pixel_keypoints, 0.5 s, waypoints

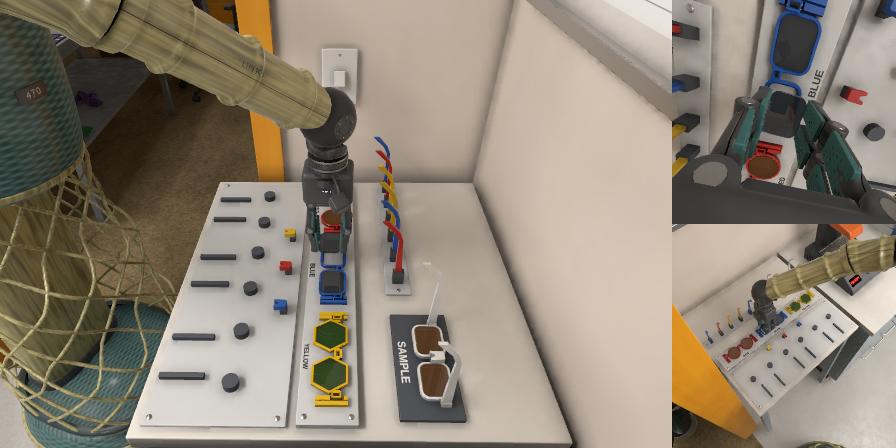R -11 22 812, 1 77 64, -100 -3 5, 37. Base. Camera 592, 0 -77 -64

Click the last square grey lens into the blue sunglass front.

R496444509511525510482525507 B501500500
